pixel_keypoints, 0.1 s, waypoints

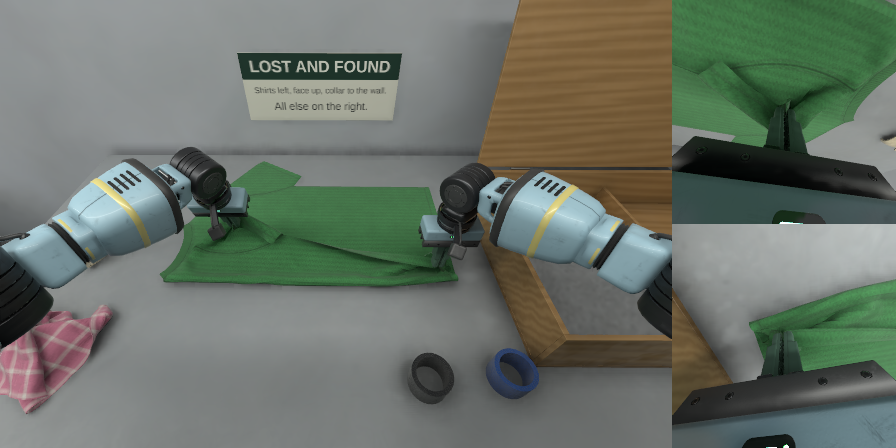R 227 81 688, 0 69 72, -100 0 -1, 3. L -243 -6 734, -1 40 92, -100 -1 -1, 3. Base. Head 0 46. Camera 607, 0 -70 -72

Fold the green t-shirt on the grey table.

R612502528602556525594556525 L386472560398503553405504552 B500500500 E500495
